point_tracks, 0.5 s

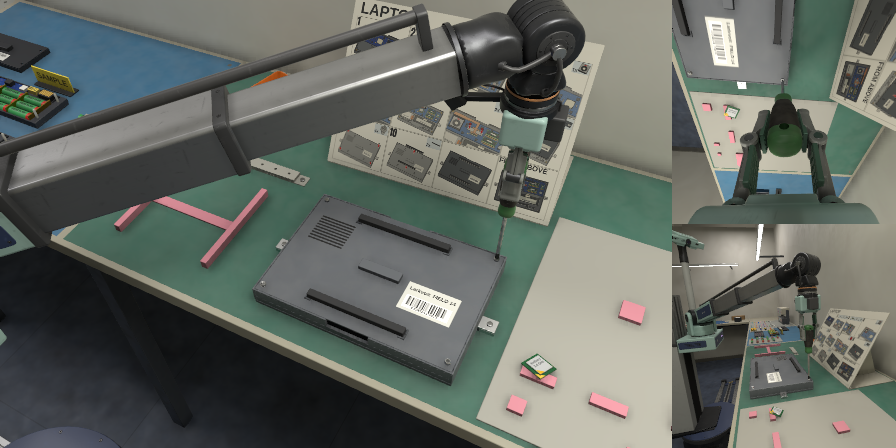R 244 -60 873, 6 67 74, 37 -70 61, 31. Base. Camera 820, -6 -67 -74
0: (527.0, 109.1, 0.785)
1: (509.3, 192.0, 0.858)
2: (516.5, 167.4, 0.889)
base: (0.000, 0.000, 0.000)

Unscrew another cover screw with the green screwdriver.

0: (523.6, 109.4, 0.786)
1: (524.0, 184.5, 0.867)
2: (494.9, 174.7, 0.883)
